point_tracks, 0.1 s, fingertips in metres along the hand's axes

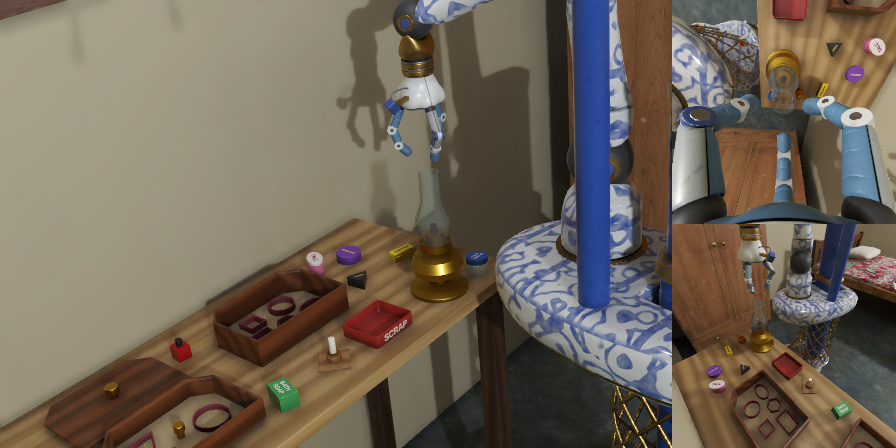R 170 -145 1784, 12 89 43, -36 -37 86, 54, tips 0 -41 146, 28 16 146, -28 16 146. Base. Camera 978, -13 -89 -43
0: (418.5, 87.2, 1.732)
1: (432.5, 153.1, 1.752)
2: (415.3, 141.5, 1.816)
3 thumb: (0.000, -0.041, 0.146)
4 index: (0.028, 0.016, 0.146)
5 middle: (-0.028, 0.016, 0.146)
base: (0.000, 0.000, 0.000)

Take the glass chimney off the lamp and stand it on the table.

0: (420.8, 88.7, 1.749)
1: (434.6, 154.3, 1.768)
2: (417.8, 141.6, 1.835)
3 thumb: (0.000, -0.041, 0.147)
4 index: (0.030, 0.017, 0.147)
5 middle: (-0.030, 0.017, 0.147)
